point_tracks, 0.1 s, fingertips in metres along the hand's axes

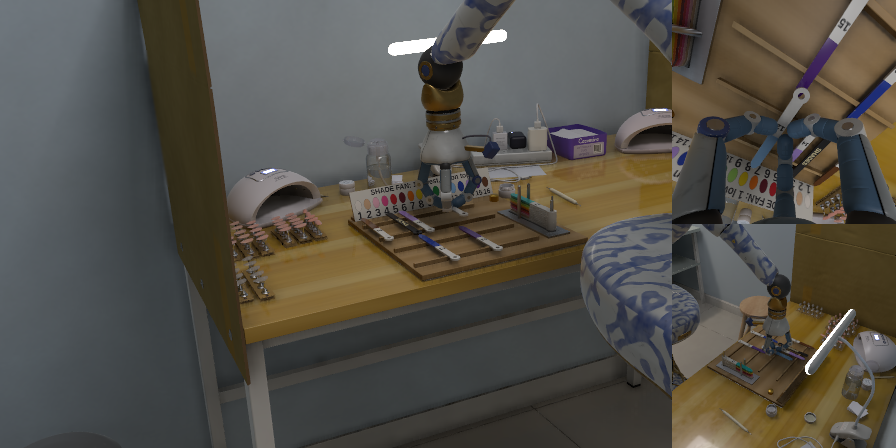R 201 -28 1338, 10 93 34, -93 21 -30, 11, tips 0 -17 133, 10 7 132, -9 7 132. Base. Camera 477, -8 -94 -33
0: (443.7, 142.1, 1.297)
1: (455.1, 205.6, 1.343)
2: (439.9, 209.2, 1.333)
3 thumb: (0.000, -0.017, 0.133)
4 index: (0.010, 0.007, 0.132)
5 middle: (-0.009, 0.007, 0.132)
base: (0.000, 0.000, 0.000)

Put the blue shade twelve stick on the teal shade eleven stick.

0: (472.8, 132.2, 1.275)
1: (482.4, 197.3, 1.318)
2: (472.6, 199.9, 1.312)
3 thumb: (0.000, -0.013, 0.131)
4 index: (0.009, 0.005, 0.131)
5 middle: (-0.009, 0.005, 0.131)
